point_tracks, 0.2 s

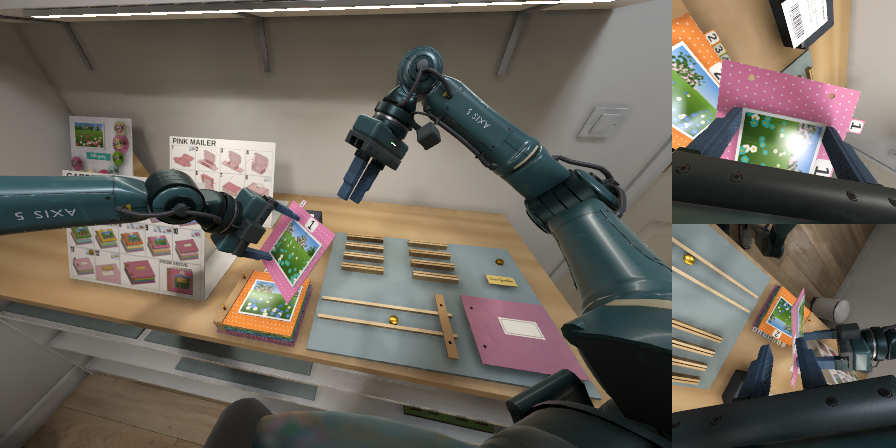R 28 -55 408, -47 83 30, -63 -8 -77, 28. L -121 26 480, 49 30 82, 57 -82 -4, 94. Base. Camera 511, 0 -80 -61
0: (385.7, 130.2, 0.373)
1: (357.6, 195.4, 0.427)
2: (342.3, 190.5, 0.390)
10: (229.8, 216.7, 0.383)
11: (293.8, 213.2, 0.478)
12: (263.8, 256.6, 0.483)
base: (0.000, 0.000, 0.000)

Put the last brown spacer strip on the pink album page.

0: (396.1, 147.9, 0.384)
1: (369.9, 210.2, 0.437)
2: (362.1, 211.1, 0.394)
10: (233.7, 227.5, 0.384)
11: (285.3, 230.8, 0.498)
12: (256.5, 271.5, 0.474)
